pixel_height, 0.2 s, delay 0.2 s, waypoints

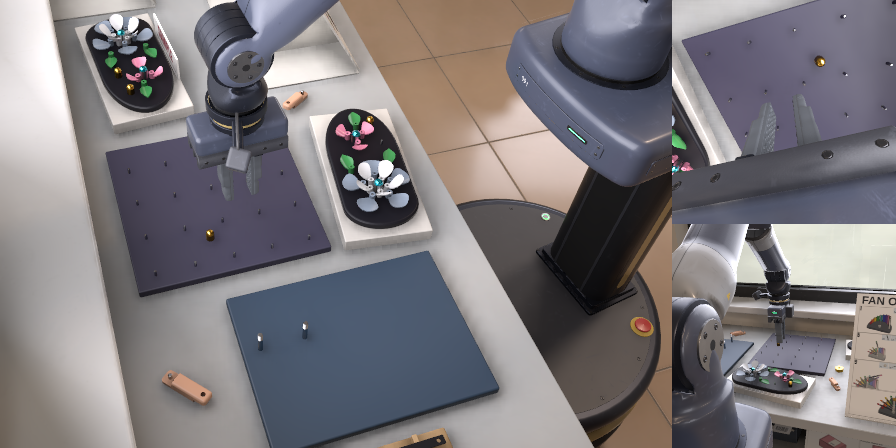R -71 745 668, 0 100 1, -92 1 -39, 22. Base. Camera 815, 5 77 63, 100 -7 0

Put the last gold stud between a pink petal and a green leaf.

R207211065499499501500 B500500500
